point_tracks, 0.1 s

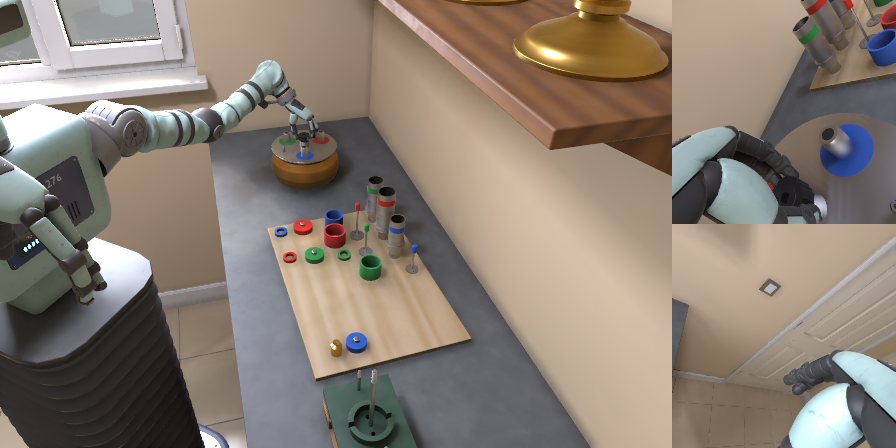R -237 35 422, 0 79 62, 91 26 -33, 81, tips 13 -10 103, 18 89 104, 3 90 105. L -101 -271 1592, 0 79 62, -96 -17 22, 25, tips 19 -22 104, 20 -59 105, 5 -61 105. Base. Camera 920, 0 -79 -62
0: (-17.1, 134.4, 0.348)
1: (2.1, 248.6, 0.438)
2: (91.3, 283.6, 0.405)
3: (0.013, -0.010, 0.103)
4: (0.018, 0.089, 0.104)
5: (0.003, 0.090, 0.105)
10: (300.7, 98.8, 1.518)
11: (295.5, 134.2, 1.597)
12: (309.4, 136.1, 1.587)
13: (0.019, -0.022, 0.104)
14: (0.020, -0.059, 0.105)
15: (0.005, -0.061, 0.105)
base: (0.000, 0.000, 0.000)

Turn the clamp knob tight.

0: (-15.3, 132.9, 0.349)
1: (3.4, 247.1, 0.439)
2: (92.5, 282.0, 0.406)
10: (301.0, 98.5, 1.520)
11: (295.5, 133.8, 1.599)
12: (309.8, 135.8, 1.589)
13: (0.019, -0.021, 0.104)
14: (0.020, -0.060, 0.105)
15: (0.005, -0.062, 0.105)
